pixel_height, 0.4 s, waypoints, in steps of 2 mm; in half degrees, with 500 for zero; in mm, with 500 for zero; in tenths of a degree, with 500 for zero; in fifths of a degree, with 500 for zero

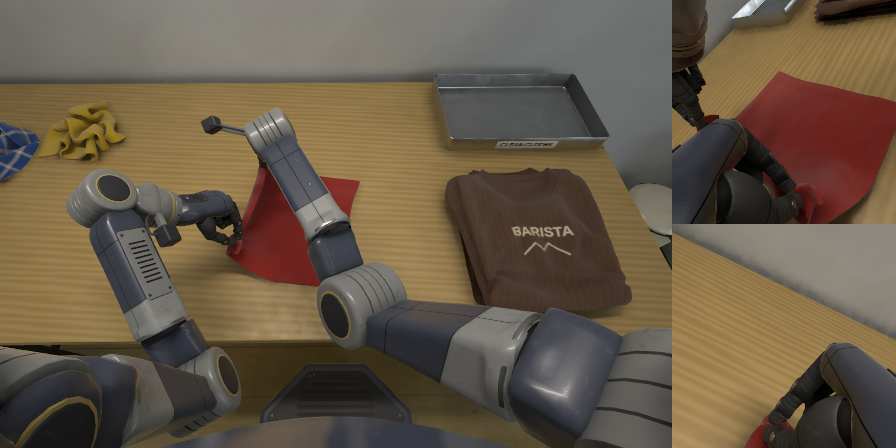R -164 584 510, -25 97 4, 5 -3 100, 0, tips 16 31 124, 18 46 124, 7 45 63, -10 43 56, -22 42 51. L -203 582 301, 18 97 -16, -67 0 -74, 0, tips 17 -38 124, 16 -54 126, 6 -45 63, -10 -43 56, -22 -41 51. Base. Head 0 60. Camera 1483, 0 87 50, 100 0 0

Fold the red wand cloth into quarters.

R271160443500500500500t505539481i508465476m500500500r500500500l501499501 L239240444500499500500t503465481i508537477m500500501r500501500l501502501 B500500500 E500500
